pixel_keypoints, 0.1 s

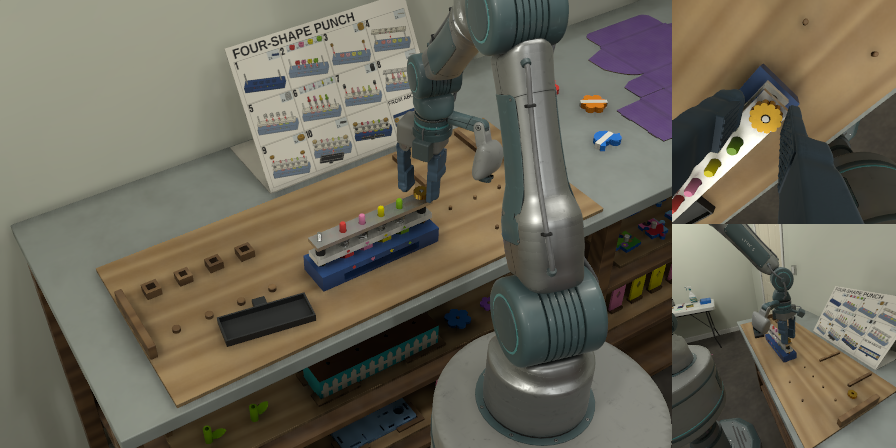R 170 -58 1696, 3 76 64, 85 32 -42, 37. Base. Camera 1174, -4 -76 -65

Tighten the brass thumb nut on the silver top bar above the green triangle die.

R594369506586449499598449512 B500500500
